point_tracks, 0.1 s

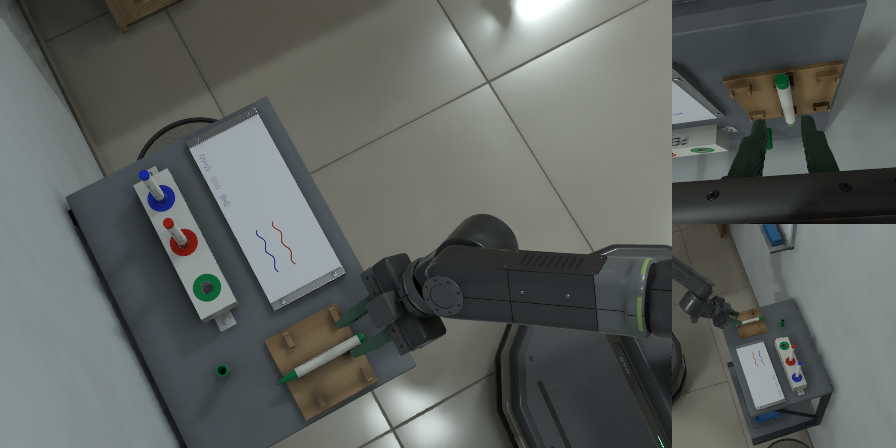R 24 142 1113, -60 48 64, 44 87 -24, 30. Base. Camera 1181, 0 -23 -97
0: (415.5, 293.8, 1.037)
1: (344.8, 316.4, 1.119)
2: (362.3, 351.8, 1.107)
base: (0.000, 0.000, 0.000)

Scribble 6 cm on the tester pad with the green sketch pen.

0: (417.8, 295.9, 1.038)
1: (346.5, 318.8, 1.119)
2: (365.3, 353.5, 1.109)
